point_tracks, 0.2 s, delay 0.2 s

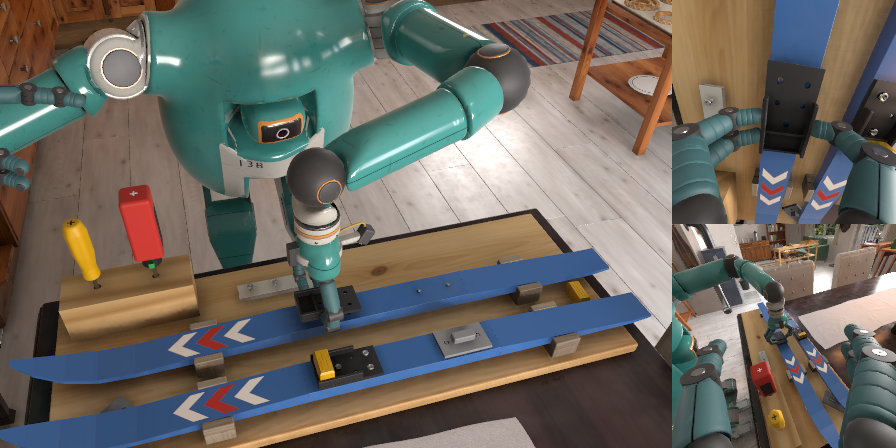R -329 -103 681, 94 29 15, -9 67 -73, 126, tips 0 -75 146, 12 74 147, -12 74 147. L -26 120 884, -1 75 66, 37 61 -70, 44, tips 0 33 131, 12 -27 131, -12 -30 130. Base. Camera 740, -1 -76 -65
0: (-66.3, 98.0, 0.663)
1: (71.1, 98.7, 0.734)
2: (13.3, 171.7, 0.627)
3: (0.000, -0.075, 0.146)
4: (0.012, 0.074, 0.147)
5: (-0.012, 0.074, 0.147)
10: (316.6, 244.8, 0.806)
11: (325.4, 320.2, 0.862)
12: (310.2, 289.3, 0.907)
13: (0.000, 0.033, 0.131)
14: (0.012, -0.027, 0.131)
15: (-0.012, -0.030, 0.130)
base: (0.000, 0.000, 0.000)

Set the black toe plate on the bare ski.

10: (316.0, 248.4, 0.810)
11: (323.0, 319.4, 0.871)
12: (311.5, 295.7, 0.906)
13: (0.000, 0.028, 0.129)
14: (0.012, -0.023, 0.130)
15: (-0.012, -0.026, 0.129)
